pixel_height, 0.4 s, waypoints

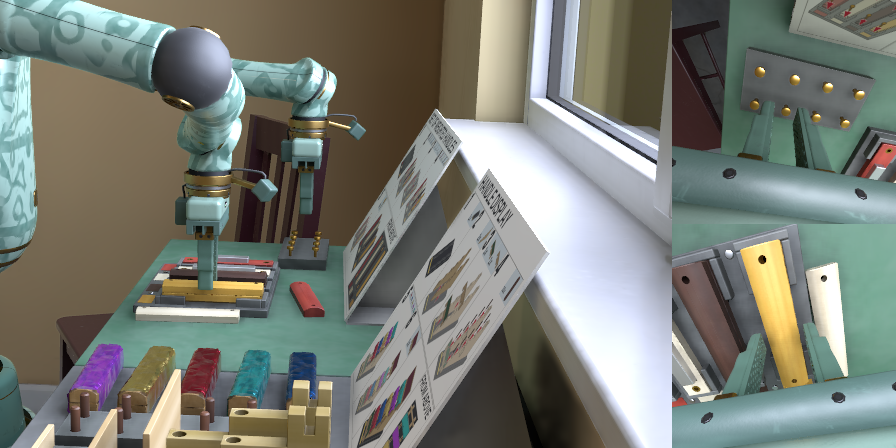R -169 411 1549, 0 100 0, -2 0 -100, 39. L -38 372 1907, 0 100 0, -2 0 -100, 21. Camera 460, 1 21 98, 100 -4 0

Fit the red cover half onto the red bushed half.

R221265064500472500500 L305205088501499500500
